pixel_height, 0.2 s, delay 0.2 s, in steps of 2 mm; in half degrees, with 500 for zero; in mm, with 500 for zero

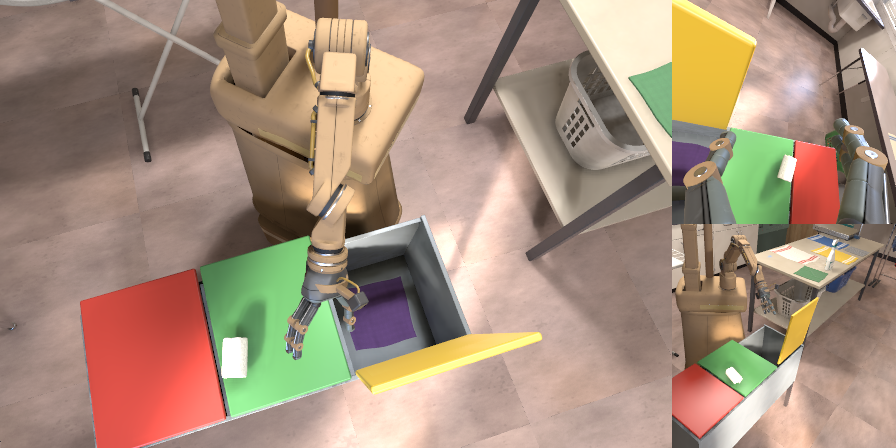R -22 740 67, -6 64 -77, -77 -51 -37, 98, tips 0 -57 123, 10 56 124, -10 56 123. Camera 1780, 0 95 33, 100 0 0

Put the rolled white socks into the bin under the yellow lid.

R271330510500525479503t500498500i500501500m500501500
